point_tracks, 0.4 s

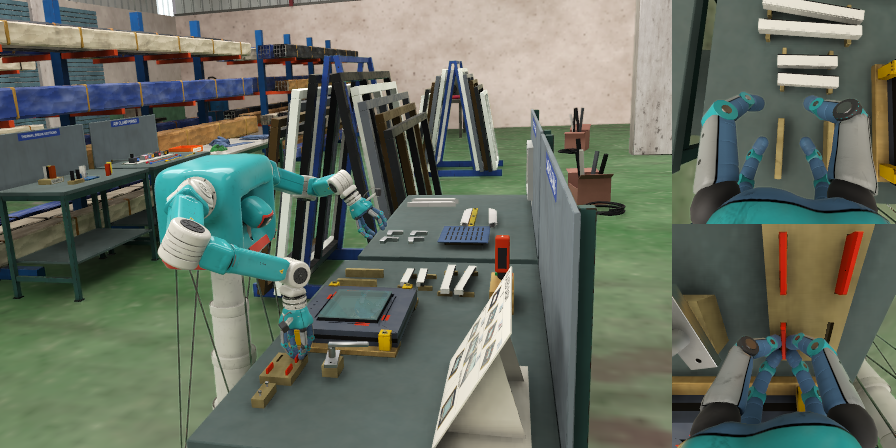R -95 328 1630, 6 97 23, -50 -17 85, 10, tips 0 -12 124, 11 0 124, 0 12 124, -12 0 124. L 145 22 2270, 61 79 5, 40 -25 -88, 60, tips 0 37 123, 37 0 123, 0 -36 123, -37 0 123. Base. Camera 712, -5 -97 -22
0: (294.2, 307.4, 1.603)
1: (300.2, 353.9, 1.617)
2: (295.0, 349.9, 1.643)
3: (0.000, -0.012, 0.124)
4: (0.011, 0.000, 0.124)
5: (0.000, 0.012, 0.124)
6: (-0.012, 0.000, 0.124)
10: (355.4, 202.3, 2.264)
11: (381.3, 226.3, 2.235)
12: (371.0, 231.8, 2.305)
13: (0.000, 0.037, 0.123)
14: (0.037, 0.000, 0.123)
15: (0.000, -0.036, 0.123)
16: (-0.037, 0.000, 0.123)
base: (0.000, 0.000, 0.000)

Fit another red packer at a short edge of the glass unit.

0: (294.0, 303.1, 1.600)
1: (299.2, 349.1, 1.619)
2: (295.7, 346.4, 1.636)
3: (0.000, -0.010, 0.122)
4: (0.003, 0.000, 0.121)
5: (0.000, 0.007, 0.121)
6: (-0.004, 0.000, 0.121)
10: (355.5, 202.3, 2.264)
11: (381.3, 226.3, 2.235)
12: (371.1, 231.8, 2.305)
15: (0.000, -0.037, 0.123)
